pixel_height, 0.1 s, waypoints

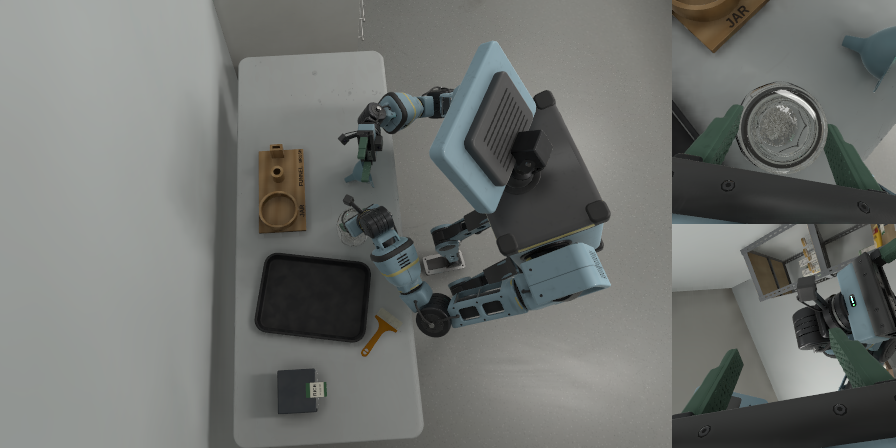R 66 1257 639, -16 -26 -95, 14 95 -28, 86. L 43 1430 547, -27 88 38, 82 0 57, 78. Base. Camera 1562, -1 94 35, 100 1 0

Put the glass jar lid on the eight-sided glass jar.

R362166305500500500500 L353219127500500500490 B500500500
